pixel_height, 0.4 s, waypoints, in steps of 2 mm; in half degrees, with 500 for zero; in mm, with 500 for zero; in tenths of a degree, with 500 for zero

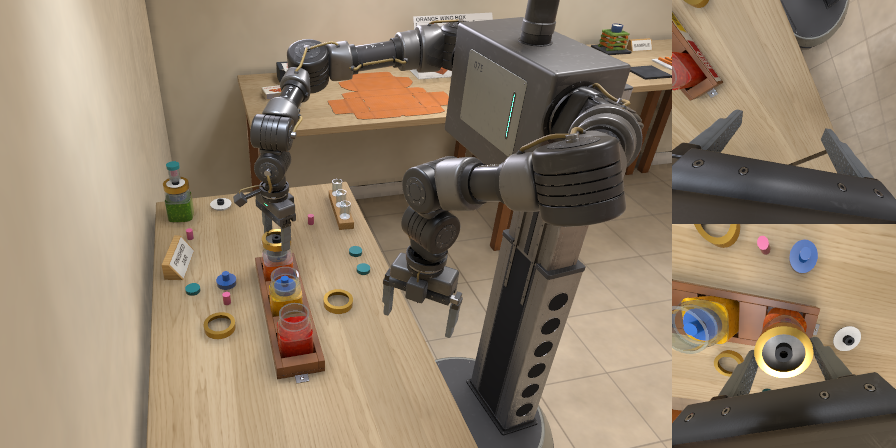R -135 837 1150, 0 100 0, -60 0 80, 72. L 162 740 769, 0 100 0, 89 0 -46, 110. Base. Camera 1832, 1 57 82, 100 -1 0

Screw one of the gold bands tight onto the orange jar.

R276238497499601500492 L417317546
